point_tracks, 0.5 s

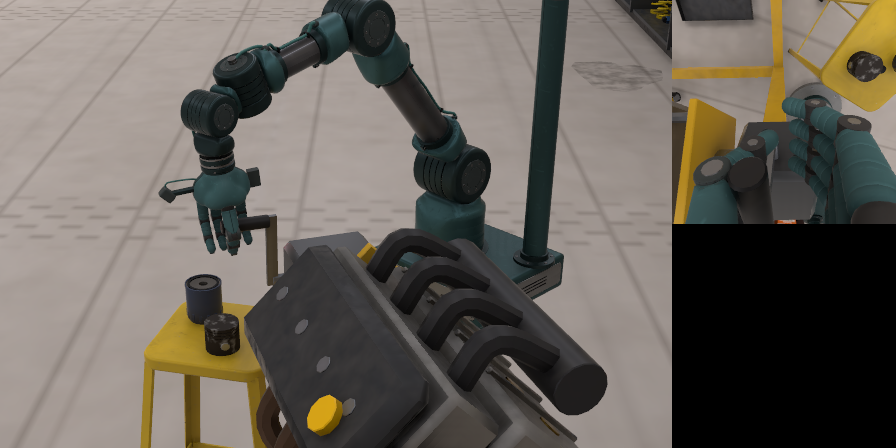R -189 33 1850, 10 89 45, -31 -40 86, 9, tips 0 -15 143, 35 7 144, 12 13 147, -12 12 147, -35 11 146. Camera 1803, 0 -91 -41
0: (219.7, 180.9, 1.796)
1: (231.4, 245.0, 1.838)
2: (227.8, 238.2, 1.863)
3: (0.000, -0.015, 0.143)
4: (0.035, 0.007, 0.144)
5: (0.012, 0.013, 0.147)
6: (-0.012, 0.012, 0.147)
7: (-0.035, 0.011, 0.146)

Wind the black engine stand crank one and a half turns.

0: (218.8, 182.1, 1.801)
1: (233.0, 250.1, 1.827)
2: (225.3, 235.6, 1.881)
3: (0.000, -0.036, 0.144)
4: (0.035, 0.026, 0.147)
5: (0.012, 0.026, 0.147)
6: (-0.012, 0.025, 0.147)
7: (-0.035, 0.025, 0.147)
